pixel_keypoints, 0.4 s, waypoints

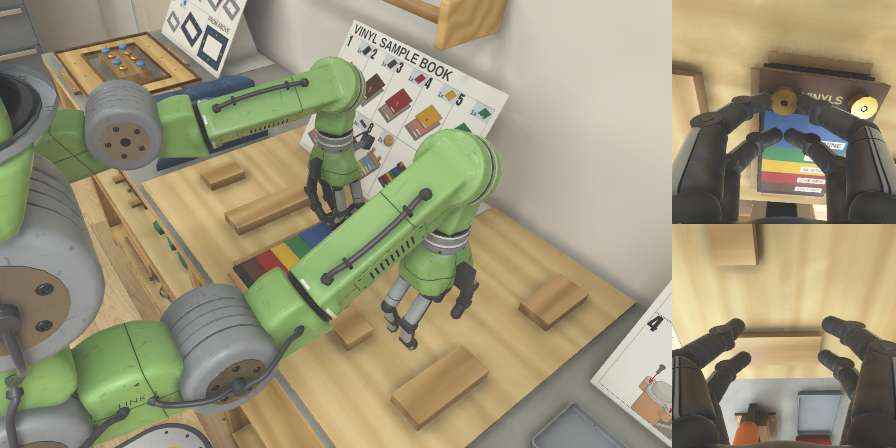R 125 130 708, -2 75 66, 80 -39 46, 71, tips 18 -43 147, 18 43 147, -18 43 146, -18 -43 146. L -5 -20 933, -2 75 66, 66 51 -55, 20, tips 18 18 146, 18 -18 147, -18 -9 144, -18 8 143. Base. Camera 1447, 2 -75 -66

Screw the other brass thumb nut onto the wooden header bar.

R601546499563662498612614501t500500500i500501500m500500500r500500500 L497403501500489506492479496t500482493i499526488m500516493r500485493 B500500500
